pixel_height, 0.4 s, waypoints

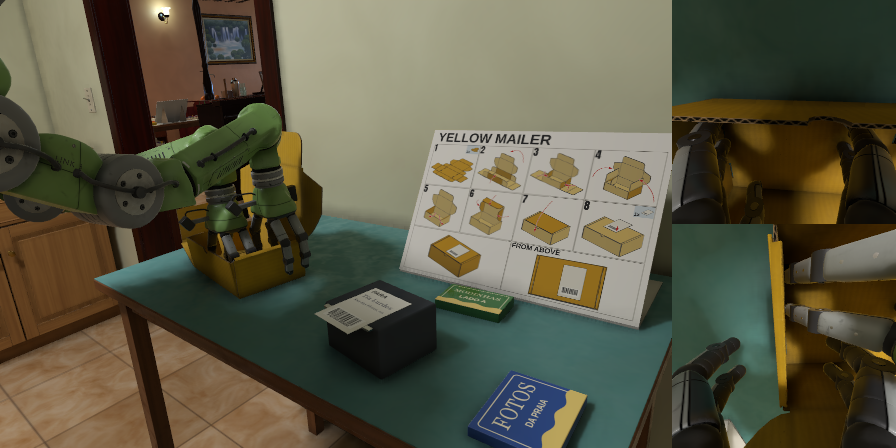R -134 332 887, 4 100 3, -60 0 80, 96, tips 18 -57 147, 18 55 147, -18 56 147, -18 -55 147. L -238 368 914, 4 100 -5, -59 7 81, 126, tips 19 74 147, 18 -74 147, -18 -73 147, -18 74 147. Base. Camera 388, -2 29 96, 100 8 0

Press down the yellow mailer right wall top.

R278240088501500501472t500511500i500481490m500482492r500519491 L234272017498500499500t501498501i500496498m500493496r500498500 B500500500
